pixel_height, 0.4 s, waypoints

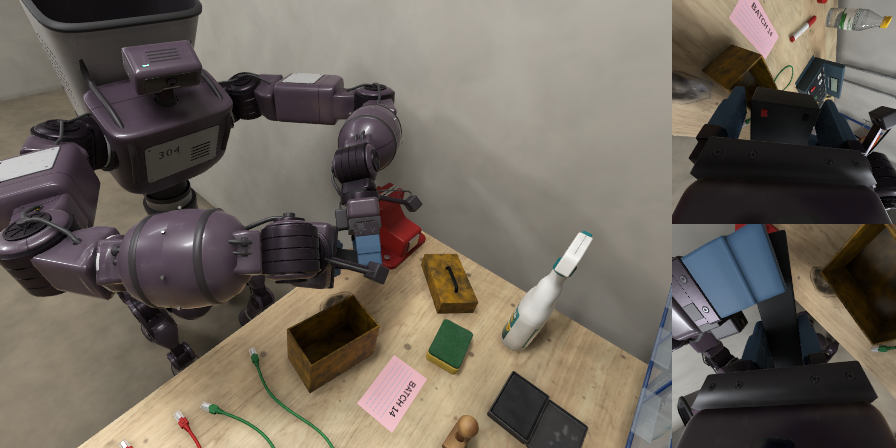R 20 456 430, 31 72 62, -4 67 -74, 34. L 88 472 446, 15 66 -73, -5 -74 -67, 85. Camera 683, 5 66 75, 100 -7 0

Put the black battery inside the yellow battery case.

R328256229501500500467 L364237236
